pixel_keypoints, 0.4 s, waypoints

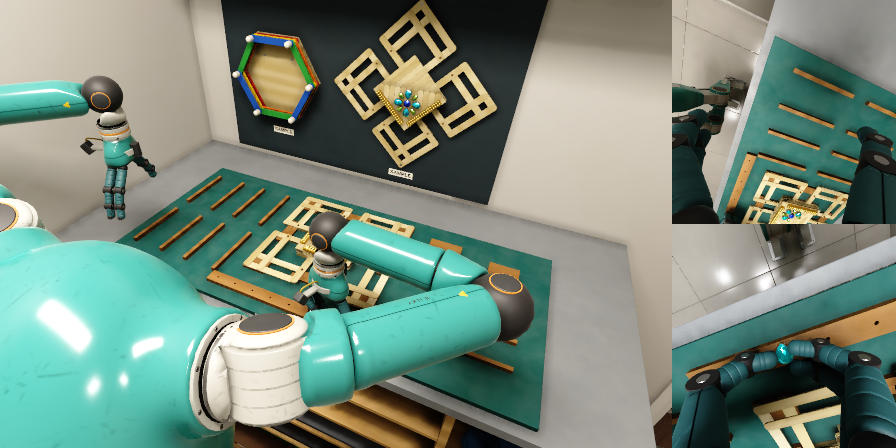R -17 201 865, -2 80 60, -73 -42 54, 10, tips 0 -15 130, 12 12 131, -12 13 132. L -466 -70 954, -2 79 61, 10 -61 79, 126, tips 0 88 138, 12 -86 139, -12 -87 139. Base. Camera 1507, 2 -80 -60

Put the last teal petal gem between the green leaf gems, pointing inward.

R492579501494644504488636497t500502499i500498498m500497498 L285384500t500500500i500500500m500500500 B500500500
